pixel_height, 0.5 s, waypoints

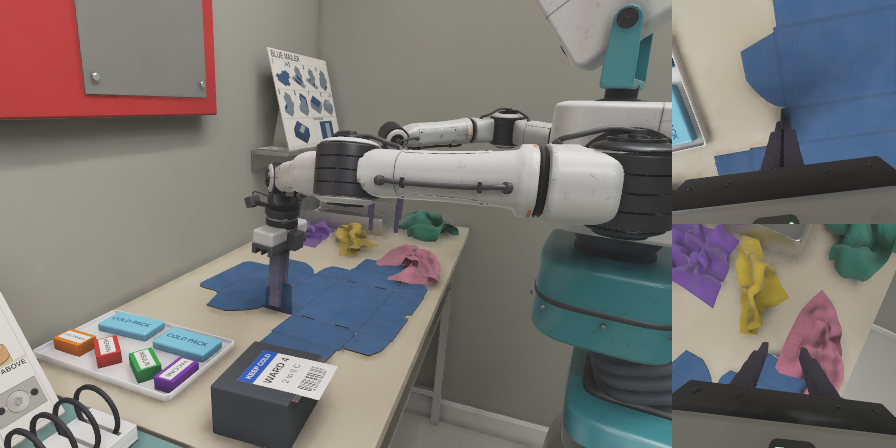R 141 326 1172, -1 96 27, 99 4 -11, 58. L -113 401 847, -7 100 3, 45 1 89, 2. Base. Camera 429, 1 27 96, 100 -3 0

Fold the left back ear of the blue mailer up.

R416239099484533501504 L276299025500500500498 B499500500
